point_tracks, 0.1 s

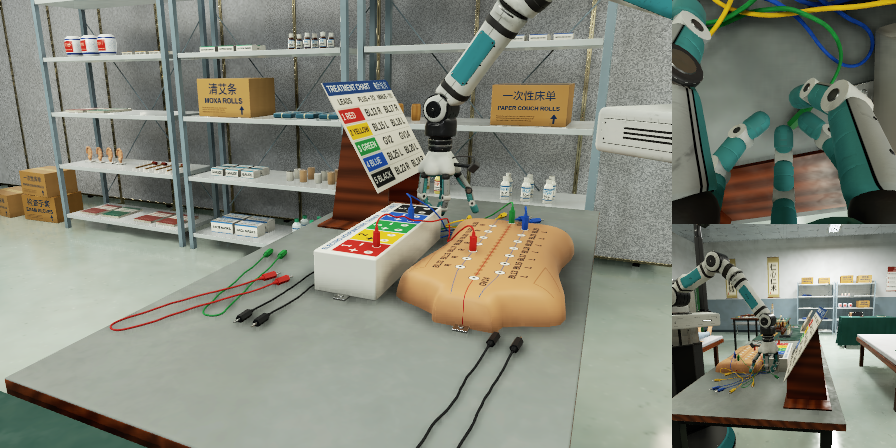R 262 -41 1399, 2 96 27, -99 -2 13, 74, tips 0 -93 146, 20 -6 147, 13 17 146, -13 17 147, -20 -7 147. Base. Camera 395, -1 -96 -27
0: (438.5, 160.8, 1.367)
1: (455.5, 207.4, 1.393)
2: (418.3, 206.9, 1.405)
3: (0.000, -0.093, 0.146)
4: (0.020, -0.006, 0.147)
5: (0.013, 0.017, 0.146)
6: (-0.013, 0.017, 0.147)
7: (-0.020, -0.007, 0.147)
base: (0.000, 0.000, 0.000)

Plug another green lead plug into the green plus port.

0: (436.8, 161.0, 1.365)
1: (451.7, 206.0, 1.410)
2: (418.0, 208.8, 1.386)
3: (0.000, -0.094, 0.146)
